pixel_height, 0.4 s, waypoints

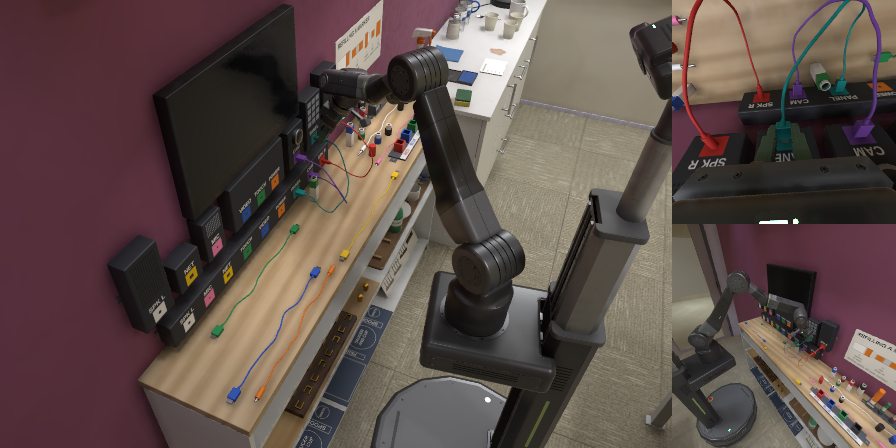R -39 928 1420, -39 90 18, -42 0 -91, 19. Base. Camera 1113, 0 67 74, 100 0 0

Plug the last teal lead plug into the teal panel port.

R315134187501500501481 B500500499
